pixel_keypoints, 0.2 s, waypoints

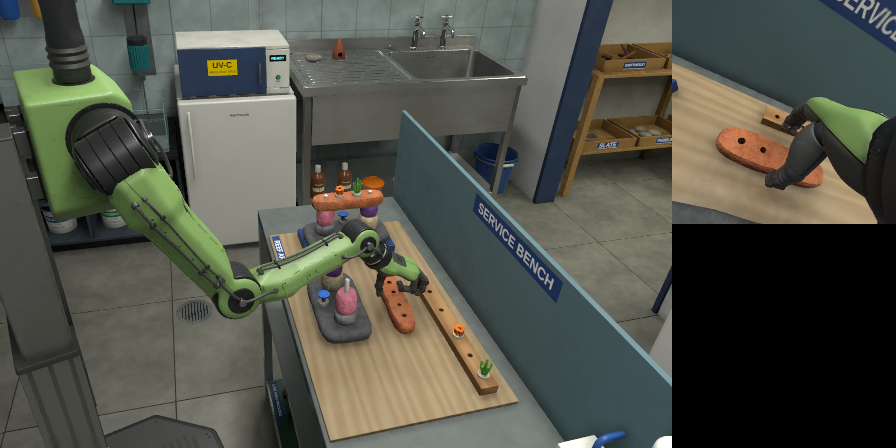R 150 159 1325, -1 75 66, 99 -7 10, 74, tips 15 2 124, 23 91 125, 6 92 125, -10 40 66. Base. Camera 1767, 4 -84 -54

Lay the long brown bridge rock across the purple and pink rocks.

R565547503544603503578598502t500505500i500495500m500495500r500500500 B500500500
